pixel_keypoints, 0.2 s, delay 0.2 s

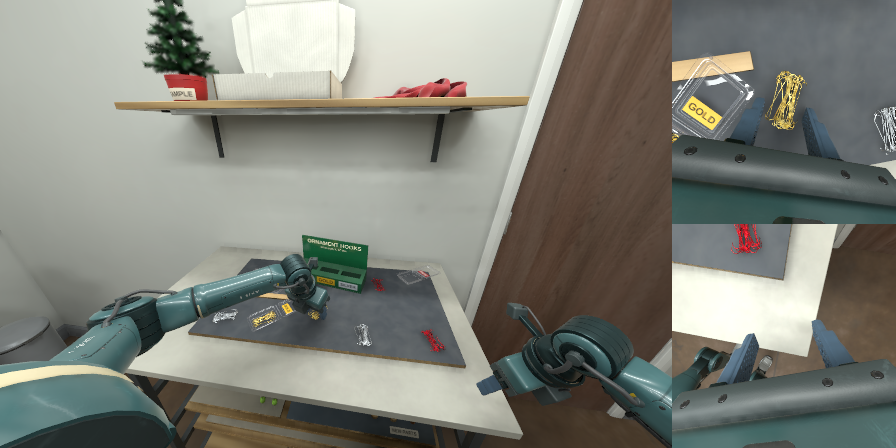R 325 314 444, -8 73 68, 97 -11 22, 66. L -62 261 670, 17 73 67, 88 20 -43, 47. Base. Camera 548, 0 -91 -41

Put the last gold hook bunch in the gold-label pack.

R704708499 L442577464465621458451606466
